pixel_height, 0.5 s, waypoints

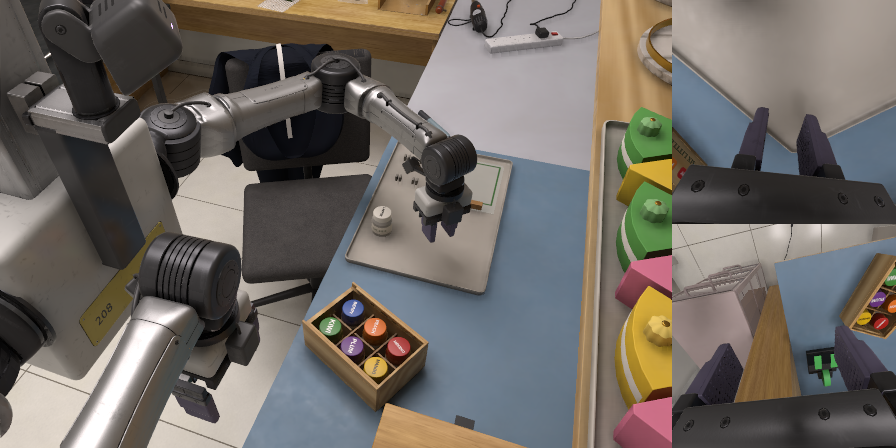R -147 574 334, 0 100 0, 34 0 94, 94. L 180 787 763, 0 100 0, 93 0 36, 32. Camera 877, -2 71 70, 100 3 0

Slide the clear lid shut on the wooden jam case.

R223369303 L461198073500433500500
